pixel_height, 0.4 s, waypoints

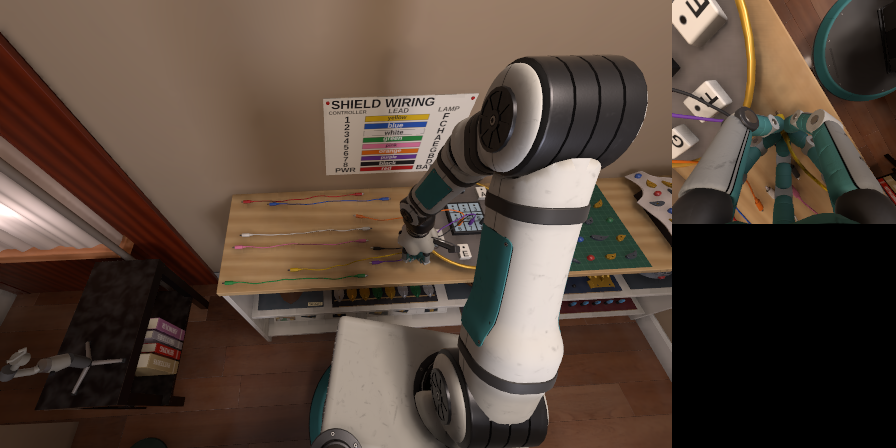R 243 793 395, 21 98 1, -98 21 -6, 8, tips 0 -12 143, 11 -4 143, 7 9 143, -7 9 143, -11 -4 143. Base. Camera 864, 0 85 53, 100 0 0

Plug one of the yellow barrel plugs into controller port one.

R419247098500500508493t500508495i486505491m491490492r509489491l514504491 B500500500
